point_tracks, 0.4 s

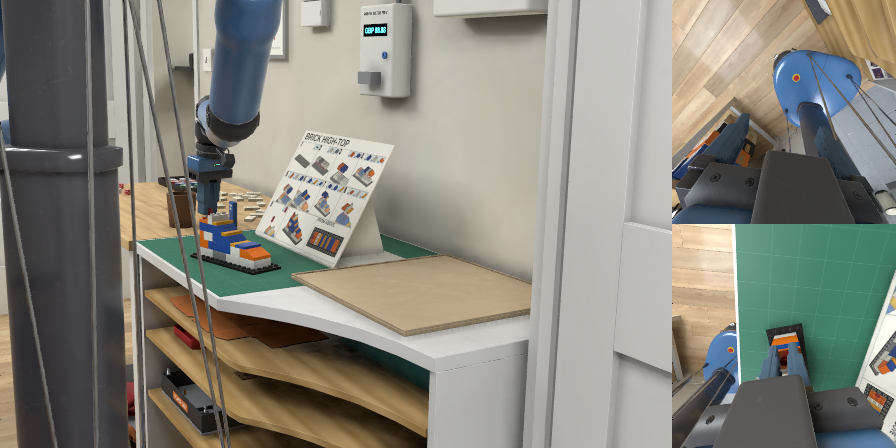R -294 -36 1917, -10 96 27, 71 -13 70, 14. L -520 46 1553, -3 99 11, 93 6 -35, 94. Base. Camera 451, 1 -98 -19
0: (209.4, 155.9, 1.884)
1: (200.3, 208.1, 1.905)
2: (212.5, 206.4, 1.929)
10: (53.9, 183.1, 1.540)
11: (79.9, 250.0, 1.533)
12: (29.7, 245.5, 1.573)
base: (0.000, 0.000, 0.000)

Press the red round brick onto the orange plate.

0: (209.3, 155.1, 1.882)
1: (197.9, 207.6, 1.899)
2: (214.4, 205.3, 1.932)
10: (53.7, 183.1, 1.539)
11: (79.8, 250.1, 1.532)
12: (29.5, 245.5, 1.572)
